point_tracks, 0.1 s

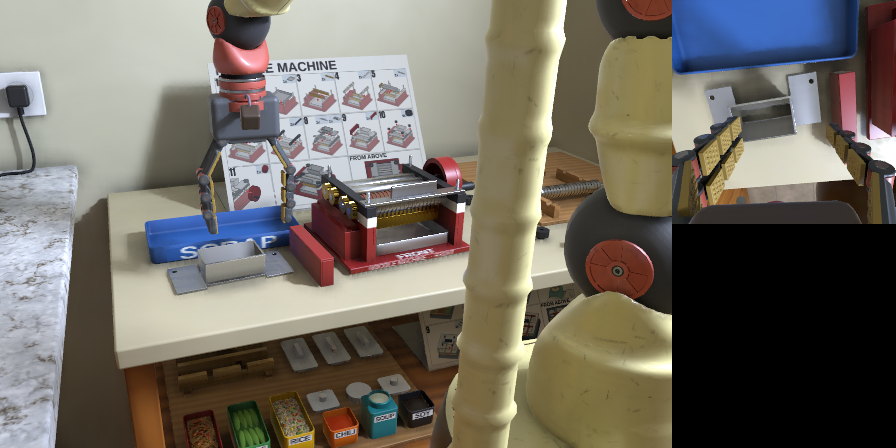R -128 -11 909, 0 93 38, 96 -11 27, 97. Camera 432, 0 -92 -38
0: (244.1, 135.7, 0.863)
1: (208.1, 219.4, 0.893)
2: (287.3, 211.4, 0.924)

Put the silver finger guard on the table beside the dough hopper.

0: (277.9, 114.3, 0.865)
1: (254.9, 194.8, 0.911)
2: (307.1, 195.0, 0.909)
